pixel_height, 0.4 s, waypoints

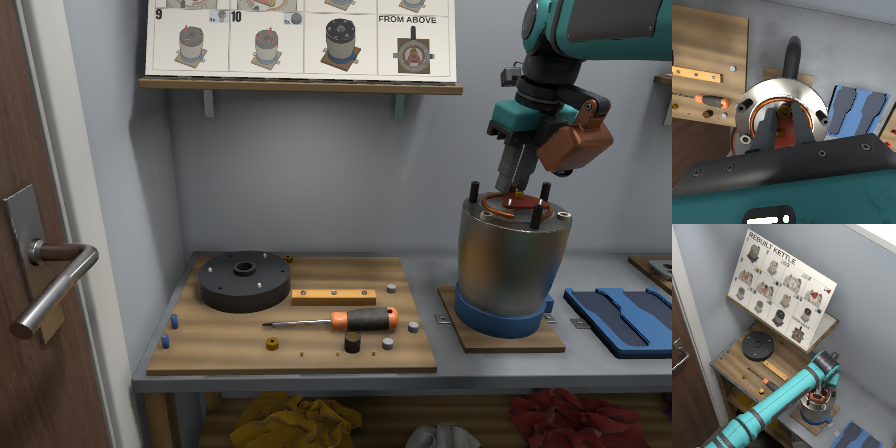R 269 227 683, -7 99 16, 91 0 42, 23. Base. Camera 451, 1 41 91, 100 -3 0

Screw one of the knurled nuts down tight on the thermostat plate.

R512181223499392500500 B500500500
